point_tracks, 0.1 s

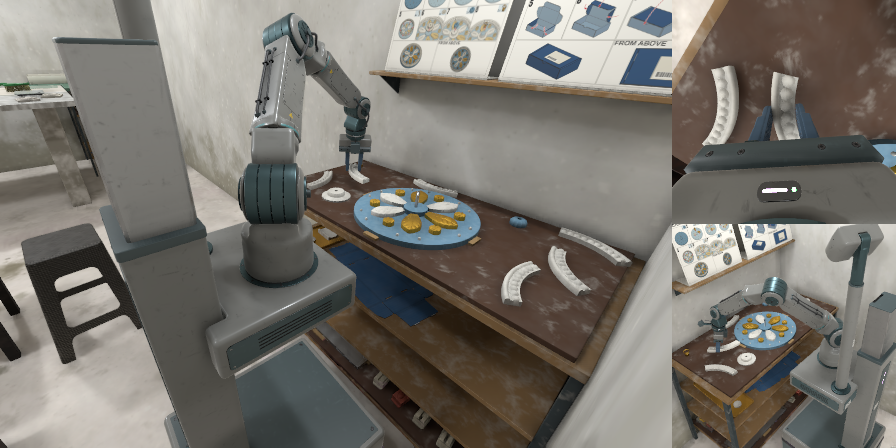R 65 -210 1175, -2 77 64, 100 2 0, 33. Base. Camera 458, 2 -87 -49
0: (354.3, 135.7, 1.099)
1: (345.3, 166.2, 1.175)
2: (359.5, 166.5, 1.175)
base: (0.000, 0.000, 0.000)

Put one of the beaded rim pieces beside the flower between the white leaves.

0: (357.4, 136.9, 1.049)
1: (349.9, 168.5, 1.127)
2: (361.9, 169.5, 1.121)
